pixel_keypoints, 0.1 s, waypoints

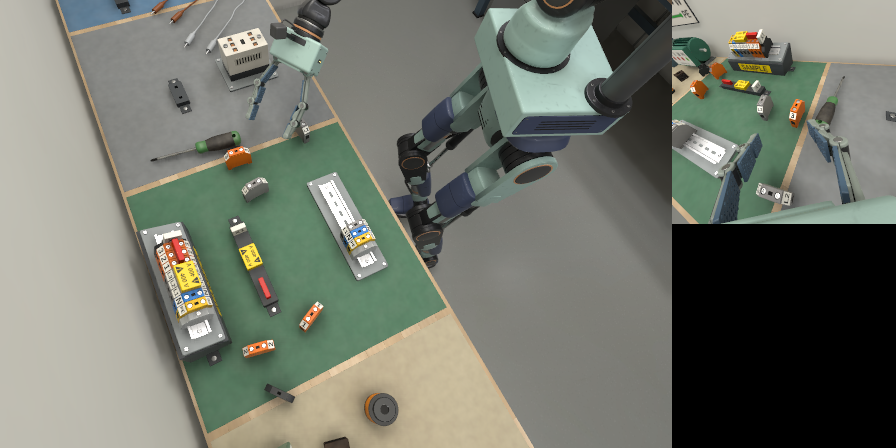R -140 -222 856, -43 85 31, -87 -48 12, 80. Base. Camera 803, 9 -39 -92

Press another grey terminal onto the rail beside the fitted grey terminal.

R474257513464352513430314519
